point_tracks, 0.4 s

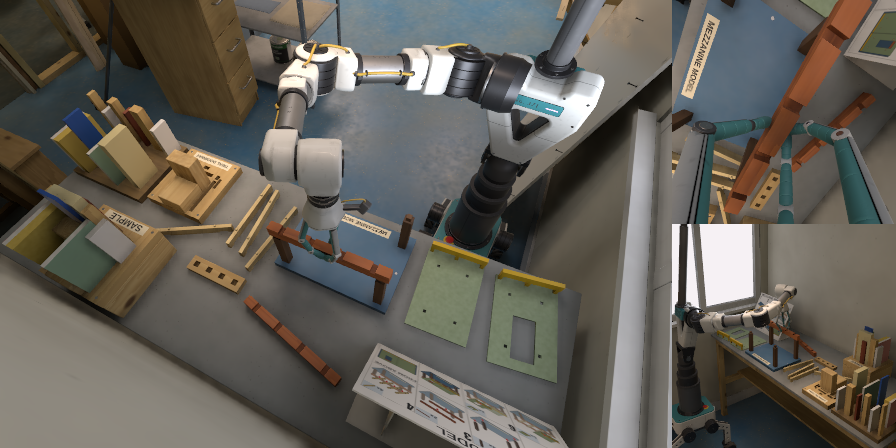R -25 70 826, 0 59 80, -46 71 -53, 12, tips 0 -25 198, 4 5 199, -2 5 199. Base. Camera 927, -5 -52 -85
0: (323.1, 222.4, 0.730)
1: (327.5, 247.8, 0.835)
2: (321.0, 258.2, 0.818)
3: (0.000, -0.025, 0.198)
4: (0.004, 0.005, 0.199)
5: (-0.002, 0.005, 0.199)
base: (0.000, 0.000, 0.000)

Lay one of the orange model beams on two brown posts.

0: (323.2, 224.8, 0.738)
1: (332.1, 242.3, 0.855)
2: (316.1, 267.9, 0.813)
3: (0.000, 0.015, 0.183)
4: (-0.040, -0.023, 0.168)
5: (0.042, -0.024, 0.167)
